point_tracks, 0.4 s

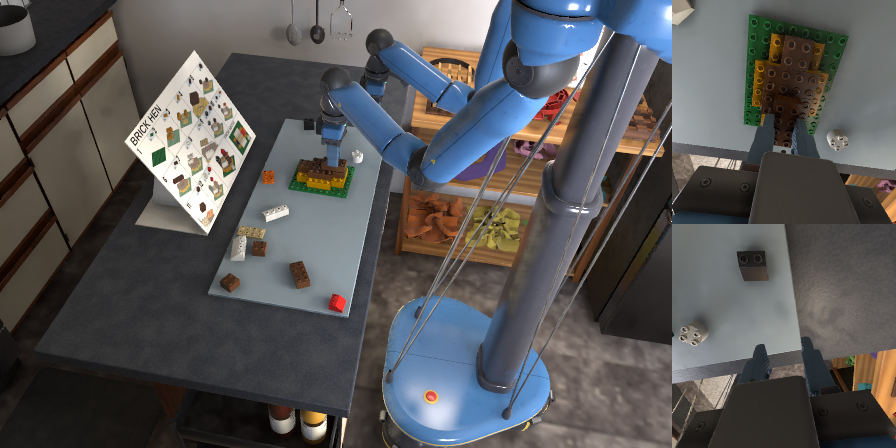R 112 -322 1631, -2 70 71, 19 -69 69, 41. L -5 -174 1468, -2 71 70, 21 -68 70, 25. Base. Camera 1910, 2 -71 -71
0: (375.9, 77.1, 1.545)
1: (371.5, 119.4, 1.609)
2: (374.4, 107.7, 1.652)
10: (334.1, 118.9, 1.383)
11: (334.9, 152.0, 1.483)
12: (331.3, 162.2, 1.452)
base: (0.000, 0.000, 0.000)

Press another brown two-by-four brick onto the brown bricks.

0: (375.3, 77.2, 1.547)
1: (371.0, 119.5, 1.611)
2: (373.9, 107.8, 1.653)
10: (333.6, 123.5, 1.393)
11: (333.7, 159.0, 1.484)
12: (332.0, 163.5, 1.470)
